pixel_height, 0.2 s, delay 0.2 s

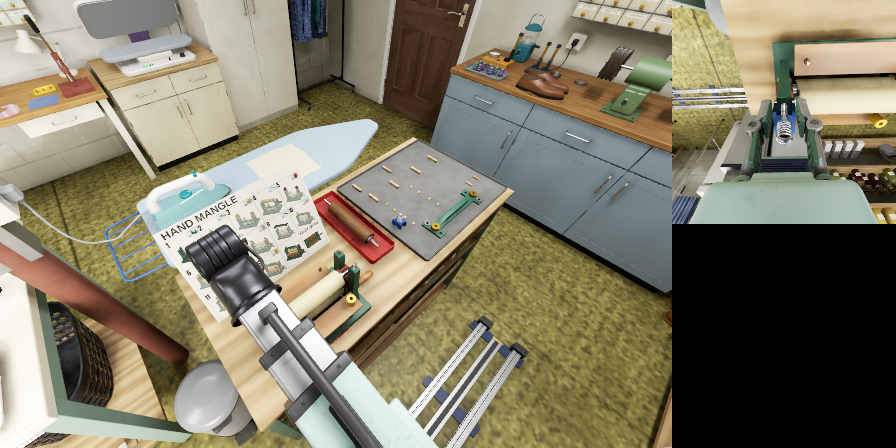R -180 580 234, 0 100 0, 75 0 66, 30. Base. Head 50 50. Camera 778, 0 77 64, 100 0 0

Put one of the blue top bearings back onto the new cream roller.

R253314186500500500479
